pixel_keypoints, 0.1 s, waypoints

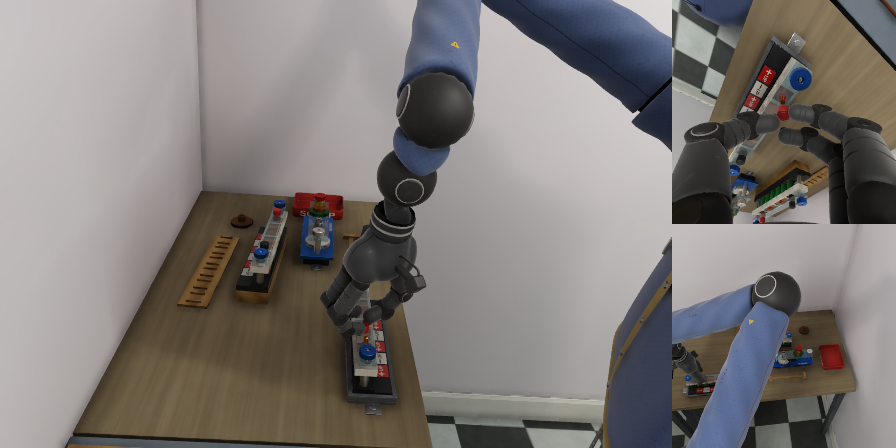R 38 153 845, -20 81 55, -86 13 -50, 3, tips 0 -16 160, 15 14 162, -15 4 156. Base. Camera 611, 8 -89 -45

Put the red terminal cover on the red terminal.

R545561492532649491521652494t500507496i500487492m500500500 B500500500
